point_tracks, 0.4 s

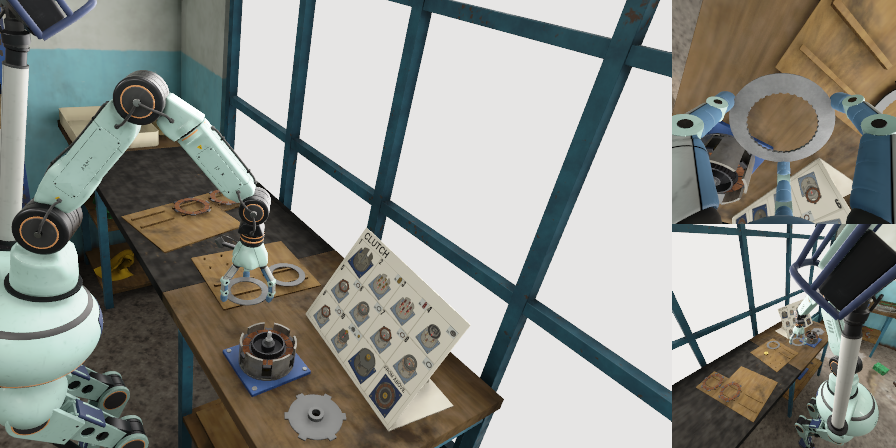R -237 173 1362, -16 86 48, 76 -20 62, 114, tips 0 -67 147, 56 32 147, -56 32 147. Base. Camera 922, 15 -87 -48
0: (249.7, 250.3, 1.305)
1: (223.6, 295.4, 1.320)
2: (267.3, 281.2, 1.404)
3: (0.000, -0.067, 0.147)
4: (0.056, 0.032, 0.147)
5: (-0.056, 0.032, 0.147)
base: (0.000, 0.000, 0.000)

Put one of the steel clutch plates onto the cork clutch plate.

0: (261.6, 265.0, 1.222)
1: (235.9, 311.4, 1.244)
2: (277.8, 298.2, 1.314)
3: (0.000, -0.060, 0.148)
4: (0.042, 0.025, 0.147)
5: (-0.043, 0.025, 0.148)
